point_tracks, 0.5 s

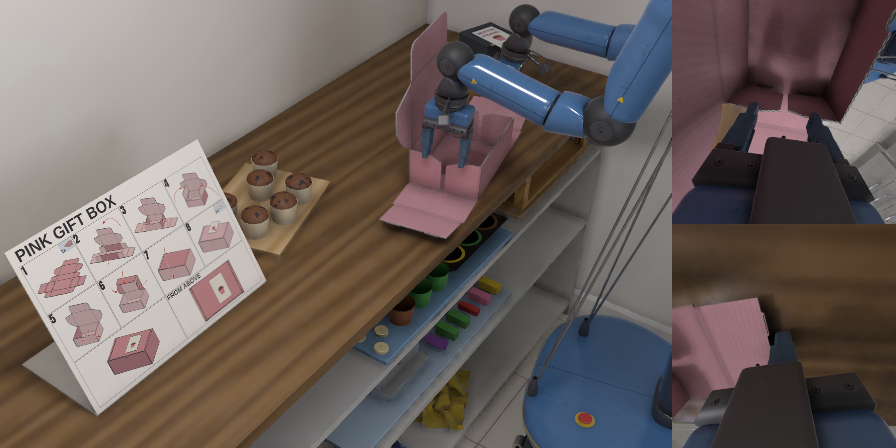R 418 -317 2275, -15 75 64, 44 -53 73, 0. L 232 -146 1905, -2 80 60, 90 28 -34, 71. Base. Camera 1105, 0 -81 -59
0: (512.1, 57.1, 2.199)
1: (497.9, 100.0, 2.268)
2: (500.3, 96.6, 2.283)
10: (449.2, 105.1, 1.833)
11: (463.9, 159.9, 1.890)
12: (423.8, 149.1, 1.920)
base: (0.000, 0.000, 0.000)

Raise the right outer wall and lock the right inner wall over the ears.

0: (510.6, 53.9, 2.190)
1: (495.4, 98.4, 2.251)
2: (497.7, 95.6, 2.267)
10: (447.4, 109.5, 1.840)
11: (463.4, 164.0, 1.896)
12: (423.2, 153.8, 1.928)
